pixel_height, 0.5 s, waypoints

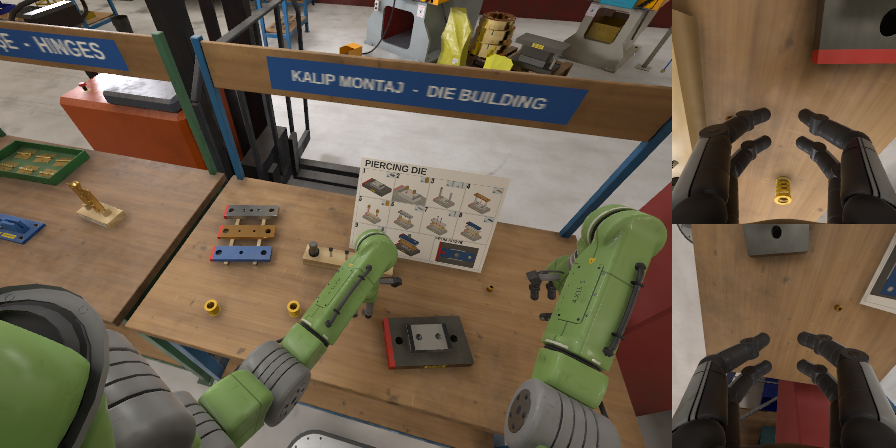R 463 613 286, 10 100 0, 0 0 100, 30, tips 18 -23 147, 18 23 146, -18 23 146, -18 -23 146. L 58 768 364, -10 100 0, 0 0 -100, 30, tips 18 23 146, 18 -23 147, -18 -23 146, -18 23 147. Base. Camera 819, 0 76 65, 100 0 0

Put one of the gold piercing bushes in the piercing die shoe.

R548304206500500500501t500500500i500500500m500500500r500500500 L351282079500500500501t500500500i500500500m500500500r500500500 B500500500
